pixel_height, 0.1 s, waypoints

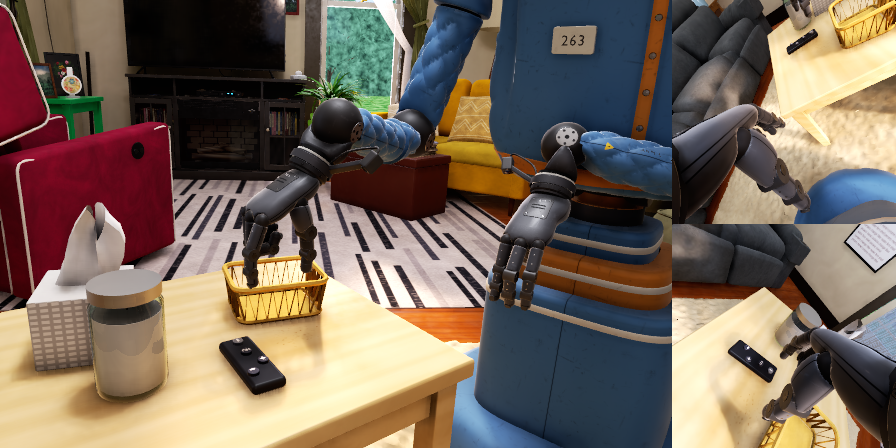R -72 252 656, 0 100 1, -83 0 -56, 49, tips 17 1 124, 27 90 125, 6 44 75, -13 40 67. L 295 289 736, 8 99 9, 64 -12 76, 96, tips 17 13 122, 29 -106 123, 6 -107 125, -18 -107 121. Camera 368, 1 27 96, 100 -3 0

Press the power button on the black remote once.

R260295091500501501497t500502500i500496500m500500500r500499499 L517279080
